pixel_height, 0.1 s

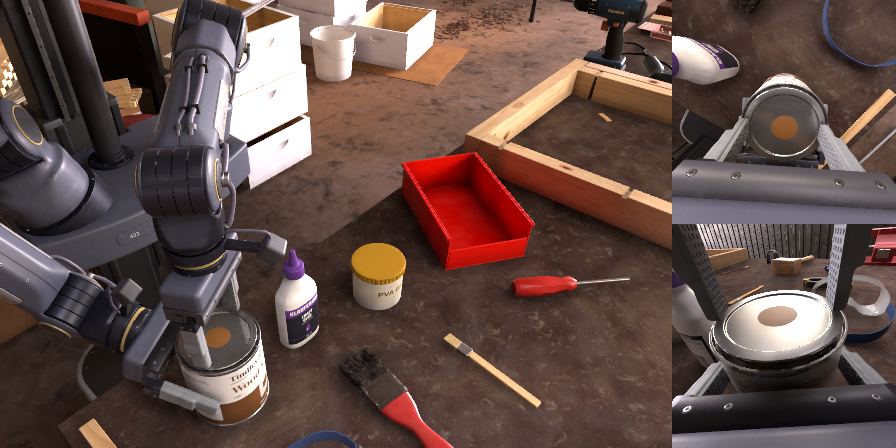R -155 601 441, 92 31 -22, -23 0 -97, 110. L -159 527 443, 0 100 0, -23 0 -97, 82. Camera 663, -1 63 78, 100 2 0

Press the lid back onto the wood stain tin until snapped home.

R227365062 L214310168500500500463
